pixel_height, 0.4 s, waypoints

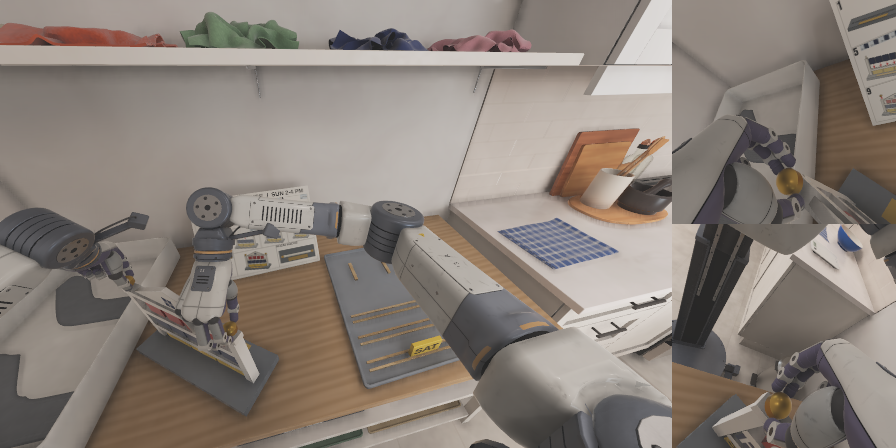R -202 401 232, 0 100 0, -6 0 -100, 27, tips 15 25 124, 24 66 125, 7 68 125, -10 40 66, -22 39 60. L -483 401 347, 0 100 1, 68 1 -73, 27, tips 15 -26 124, 23 -68 125, 6 -68 125, -10 -40 66, -21 -39 59. Base. Head -22 35. Camera 643, 0 57 82, 100 0 0

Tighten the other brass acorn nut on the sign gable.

R228327241500487500493t500503500i500498500m499498500r500500500l500500500 L124279243499486500494t500498500i500501500m501502500r500500500l500500500 B500500500
